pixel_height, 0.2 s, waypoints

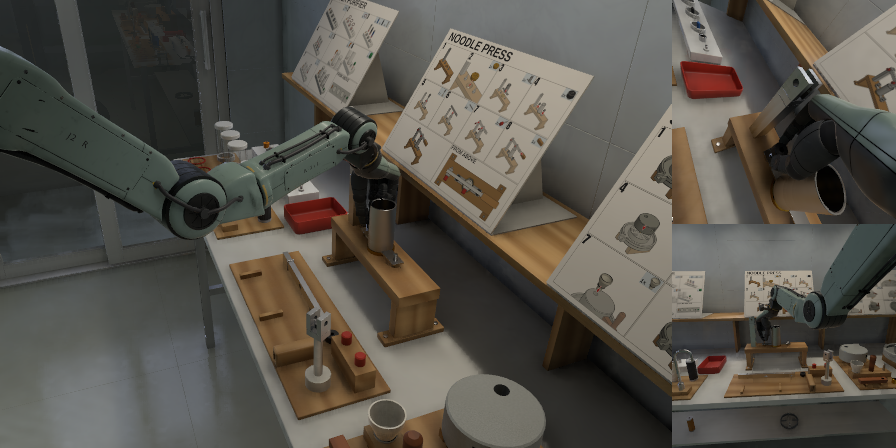R 85 586 1102, 0 100 -1, 52 1 86, 10, tips 20 35 149, 21 75 150, 8 54 76, -14 51 68. Camera 746, 1 49 87, 100 -2 0

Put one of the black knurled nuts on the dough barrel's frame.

R368214157500500500490t501512497i502488497m500500500r500500500
